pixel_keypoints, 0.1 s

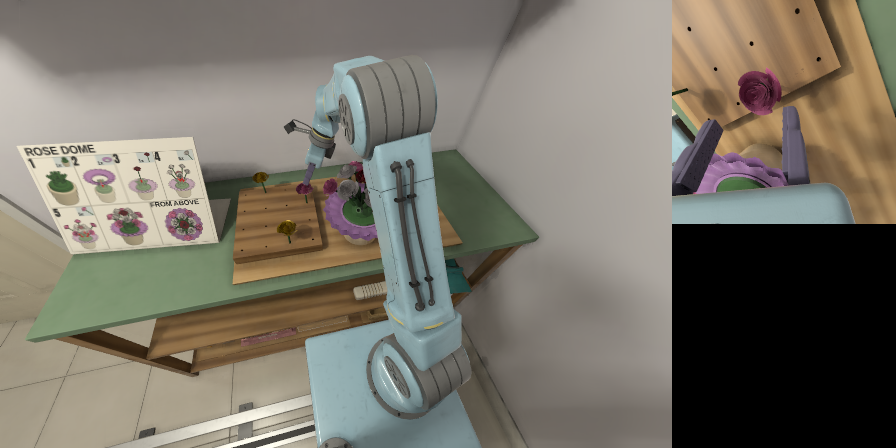R -74 -167 699, -36 64 68, 11 -70 71, 61. Camera 1369, 0 -64 -77

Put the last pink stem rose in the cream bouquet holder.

R489372520473434519474410511
